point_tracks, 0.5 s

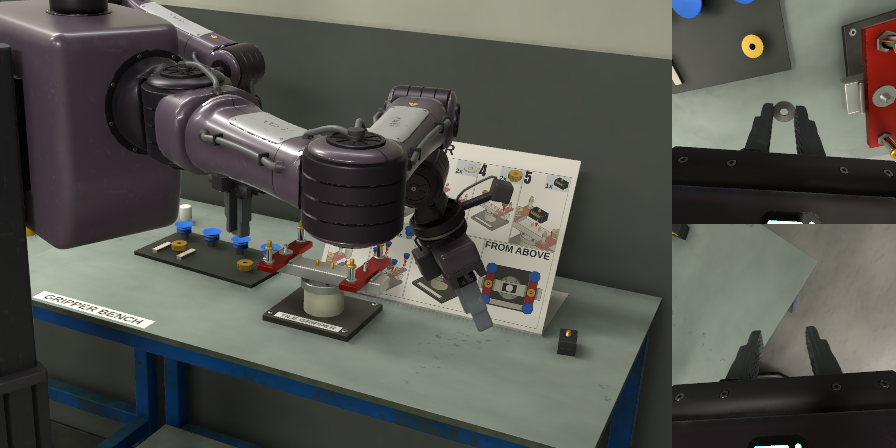R 181 113 1245, 39 84 39, 18 34 -92, 44. L -172 6 1681, -4 94 35, 67 28 -69, 22. Base. Camera 714, 3 -94 -35
0: (442.9, 233.4, 1.198)
1: (467.1, 300.0, 1.274)
2: (482.9, 321.1, 1.215)
10: (236.9, 160.7, 1.638)
11: (244.1, 229.8, 1.666)
12: (229.9, 223.0, 1.695)
base: (0.000, 0.000, 0.000)

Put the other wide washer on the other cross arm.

0: (443.5, 233.6, 1.198)
1: (467.6, 300.2, 1.274)
2: (483.5, 321.4, 1.215)
10: (292.5, 160.3, 1.571)
11: (298.2, 232.0, 1.600)
12: (284.4, 225.7, 1.625)
